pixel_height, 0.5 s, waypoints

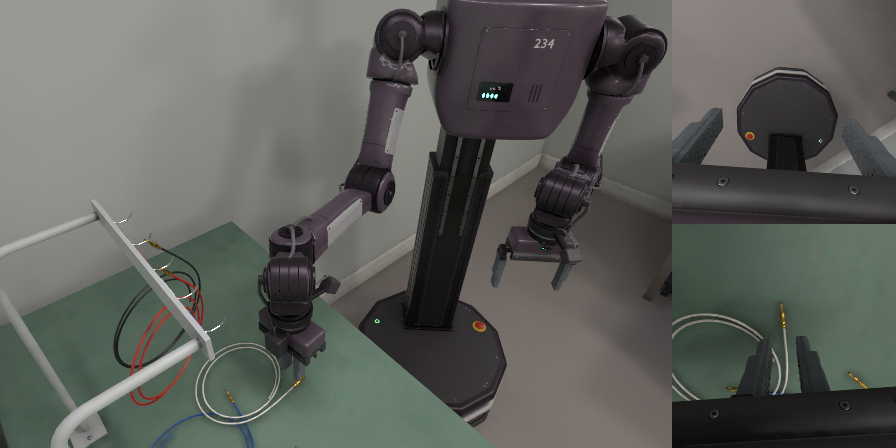R -62 678 463, -2 100 -3, 76 -1 -65, 22. L 390 622 627, 0 100 0, -100 0 5, 110. Camera 741, 1 61 79, 100 -2 0

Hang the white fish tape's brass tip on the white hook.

R294370049504499498500 L525280120
